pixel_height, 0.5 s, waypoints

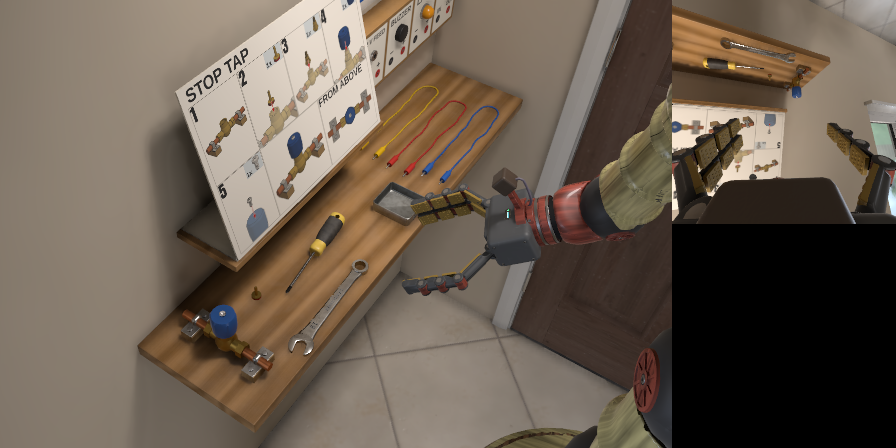R 130 770 657, -84 52 17, -19 1 -98, 127. Camera 1040, 2 74 67, 100 -3 0

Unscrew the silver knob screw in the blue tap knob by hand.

R358246275561441459435
